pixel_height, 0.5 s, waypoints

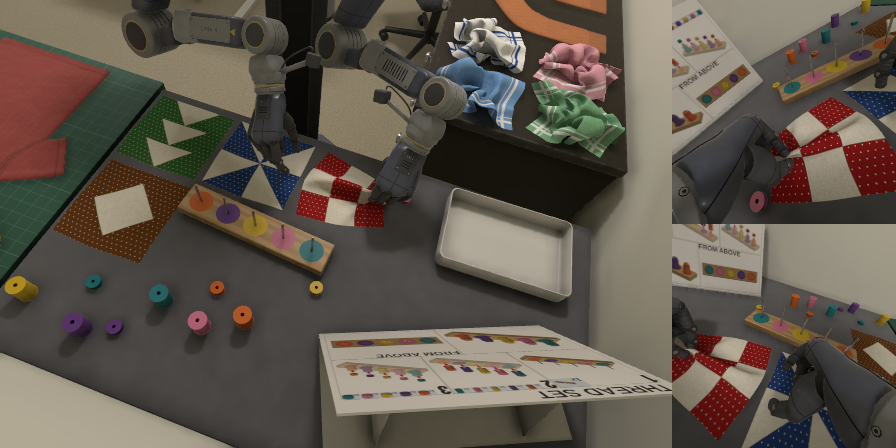R -35 687 541, 38 91 -14, -34 0 -94, 30, tips 15 15 124, 15 78 125, 6 43 74, -10 40 66, -21 40 59. L 143 713 476, -22 97 8, 34 0 94, 0, tips 16 -39 123, 17 -53 124, 7 -45 63, -10 -43 56, -22 -42 51. Base. Camera 740, 8 87 49, 100 -9 0

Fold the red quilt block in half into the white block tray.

R290157052500500500501t500500500i500500500m500500500r500500500l500500500 L373194029505500515500t503471486i505526486m500500500r500500500l500500500 B500500500
